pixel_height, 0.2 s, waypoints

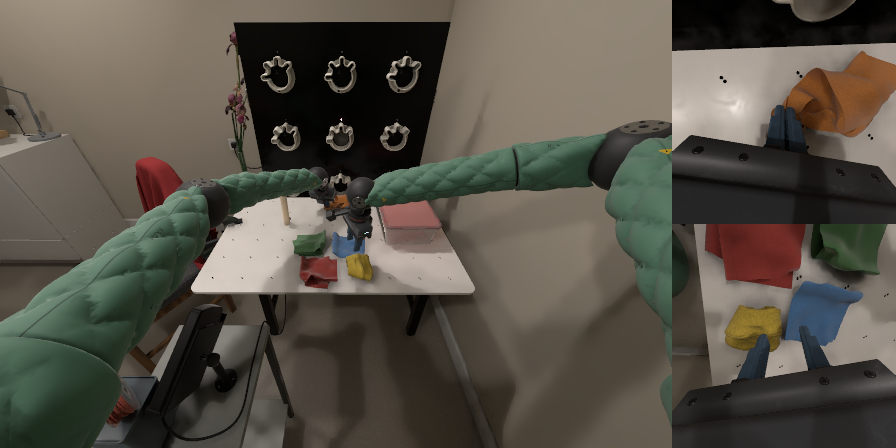R 58 536 615, -7 99 16, -38 -17 91, 41. L -45 619 988, 15 88 45, 95 -1 -30, 2. Base. Head 2 36. Camera 637, 0 60 80, 100 0 0

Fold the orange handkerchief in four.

R352241101 L326204016500500501501 B500500500 E500500
